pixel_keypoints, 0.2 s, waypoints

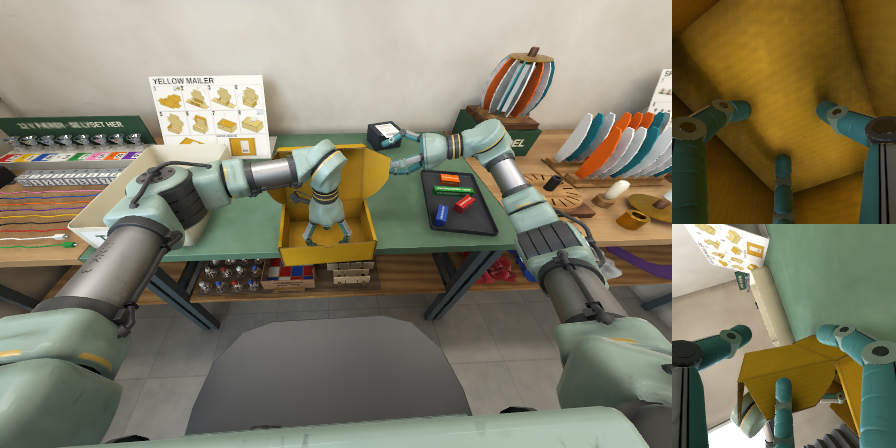R 146 -183 633, -91 7 41, 7 100 -1, 69, tips 0 -43 147, 37 22 147, -35 20 146. L -24 38 632, 0 68 73, -9 -73 68, 70, tips 0 43 147, 38 -22 147, -36 -22 147. Base. Camera 1330, 0 -68 -74

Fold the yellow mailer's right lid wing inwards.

R600399451550386454552438453i499499499m498501501 L489480524490505525492545519t500503500i498502502m494502501 B500500500
